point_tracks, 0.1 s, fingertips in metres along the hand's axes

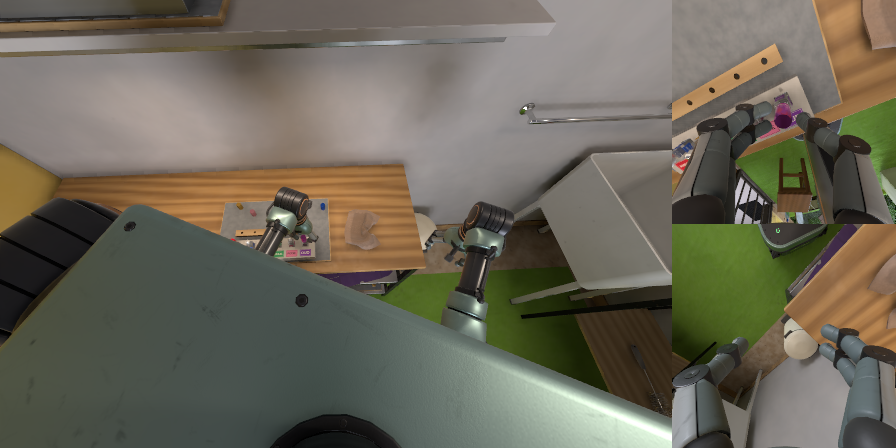R 342 92 735, 0 43 90, -76 -59 28, 80, tips 0 -49 146, 12 48 146, -12 48 146. L -115 46 822, 0 43 90, 90 39 -19, 27, tips 0 22 146, 12 -21 147, -12 -21 147. Base. Head 22 64. Camera 865, 0 -43 -90
0: (462.6, 238.0, 0.626)
1: (458.1, 262.3, 0.721)
2: (429.7, 242.5, 0.748)
3 thumb: (0.000, -0.049, 0.146)
4 index: (0.012, 0.048, 0.146)
5 middle: (-0.012, 0.048, 0.146)
10: (297.3, 221.0, 0.714)
11: (308.2, 238.8, 0.817)
12: (296.7, 233.4, 0.826)
13 thumb: (0.000, 0.022, 0.146)
14 index: (0.012, -0.021, 0.147)
15 middle: (-0.012, -0.021, 0.147)
base: (0.000, 0.000, 0.000)
head: (0.382, 1.124)

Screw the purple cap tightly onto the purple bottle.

0: (462.5, 238.0, 0.626)
1: (458.1, 262.3, 0.721)
2: (429.7, 242.5, 0.749)
5 middle: (-0.012, 0.049, 0.146)
10: (297.4, 220.9, 0.714)
11: (309.1, 235.6, 0.823)
12: (295.9, 236.2, 0.822)
13 thumb: (0.000, 0.023, 0.145)
14 index: (0.012, -0.022, 0.147)
base: (0.000, 0.000, -0.001)
head: (0.381, 1.124)
